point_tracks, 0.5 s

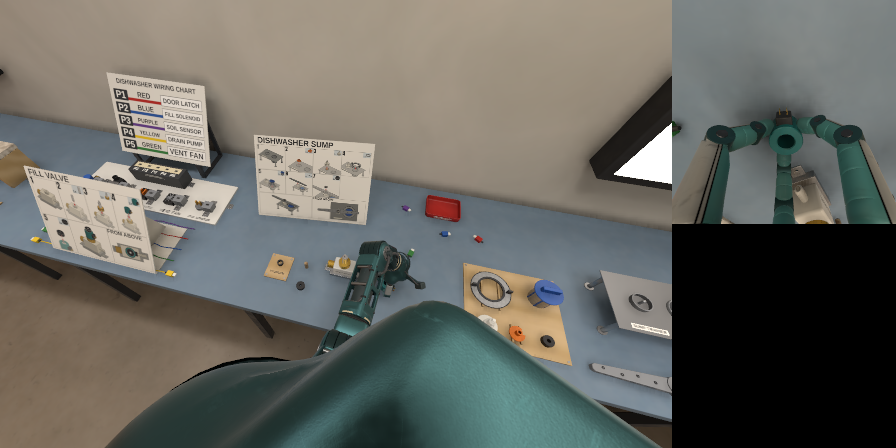R 163 191 887, 0 58 81, -94 26 -19, 30, tips 0 -22 152, 22 13 152, -20 12 152. Base. Head -49 55. Camera 1681, 0 -58 -81
0: (392.0, 265.1, 0.790)
1: (392.6, 279.7, 0.892)
2: (378.4, 284.4, 0.883)
3: (0.000, -0.022, 0.152)
4: (0.022, 0.013, 0.152)
5: (-0.020, 0.012, 0.152)
base: (0.000, 0.000, 0.000)
head: (-0.849, 0.951)

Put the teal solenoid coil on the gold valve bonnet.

0: (394.2, 259.0, 0.761)
1: (392.4, 275.5, 0.862)
2: (382.2, 279.0, 0.855)
3: (0.000, -0.006, 0.144)
4: (0.002, 0.001, 0.141)
5: (-0.002, 0.002, 0.142)
